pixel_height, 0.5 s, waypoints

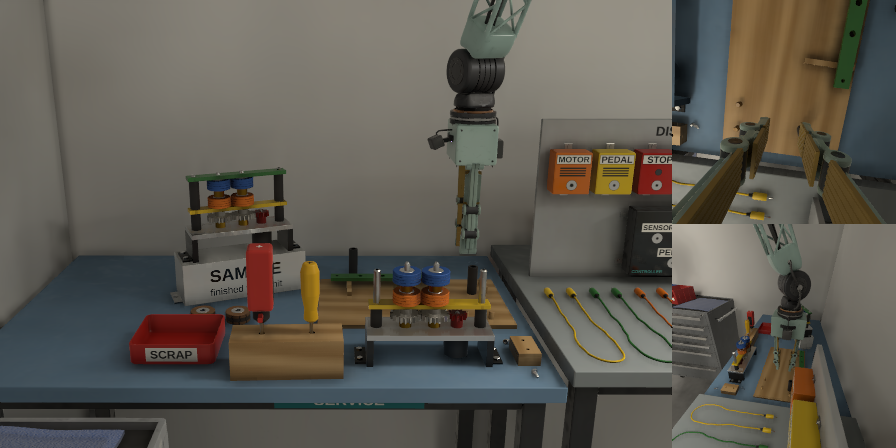R 268 446 1385, 0 100 -2, 0 2 100, 41. Camera 563, 0 29 96, 100 0 0

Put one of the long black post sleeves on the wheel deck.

R473242093502500500500
